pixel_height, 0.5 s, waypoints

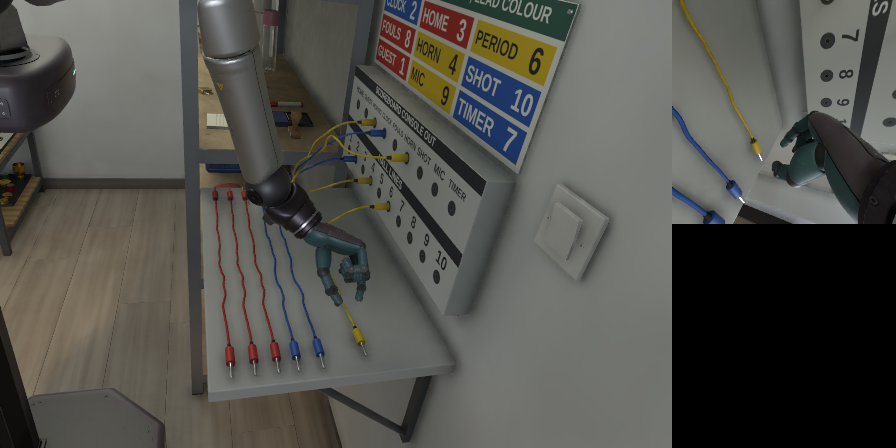R 91 525 648, 28 76 -59, 91 -1 42, 13, tips 15 27 124, 15 67 125, 6 44 74, -10 40 66, -21 39 60. Base. Camera 607, 7 51 86, 99 -13 0

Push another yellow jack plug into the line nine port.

R359313045501519502499t501499500i500500500m500499500r500500500l500500500 B500500500
